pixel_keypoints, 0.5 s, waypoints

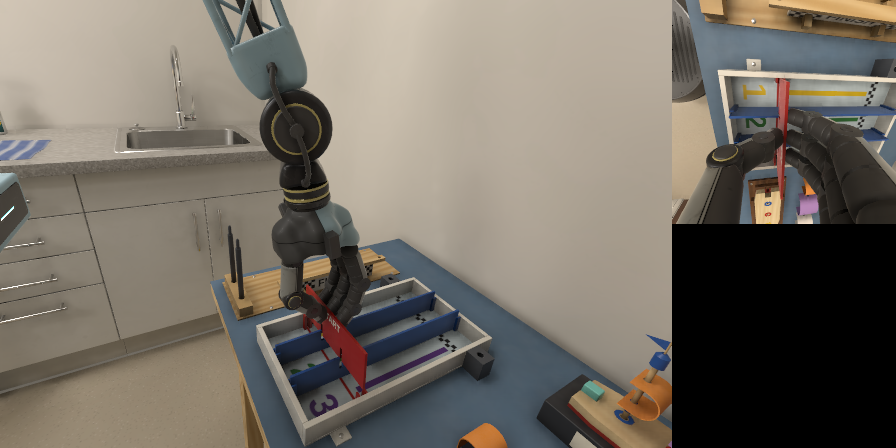R -16 129 516, 12 89 43, 87 -30 39, 0, tips 0 -11 175, 30 10 177, 0 10 177, -30 10 177. Camera 1217, 6 -91 -42

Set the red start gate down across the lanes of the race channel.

R480538497482638506496629509t500522489i500490496m500490496r500489495
